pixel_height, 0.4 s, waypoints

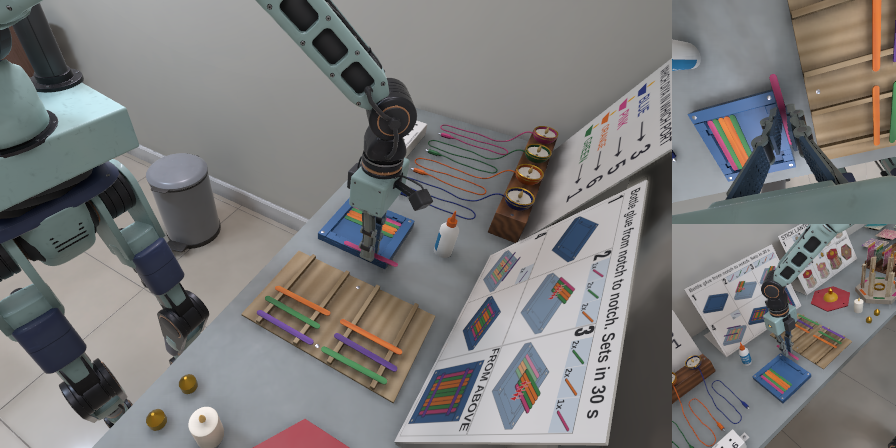R 83 553 514, 0 100 -1, -51 -1 -86, 9. Base. Camera 606, 2 69 72, 100 -3 0

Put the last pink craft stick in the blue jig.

R360227039500500500499 B500500500
